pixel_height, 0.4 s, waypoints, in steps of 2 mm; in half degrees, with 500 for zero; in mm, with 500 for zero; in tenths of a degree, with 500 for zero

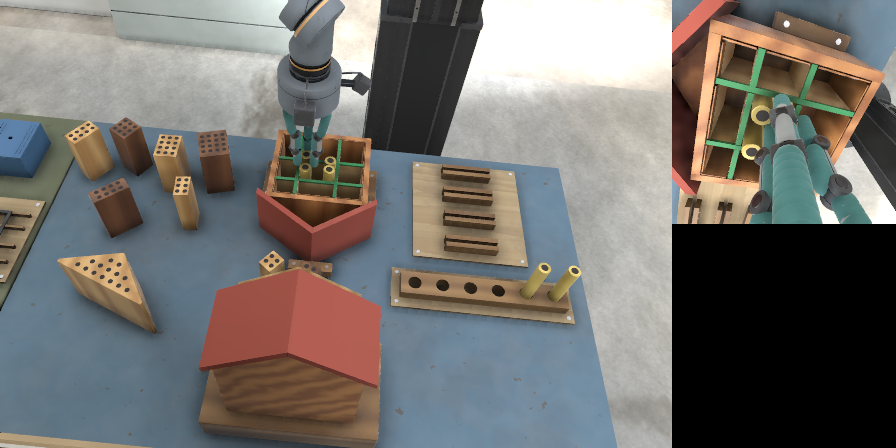R -11 742 678, -1 100 1, -82 -2 57, 19. Base. Camera 1666, 5 81 58, 100 -6 0

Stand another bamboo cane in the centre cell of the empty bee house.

R305159457499500499515 B500499500
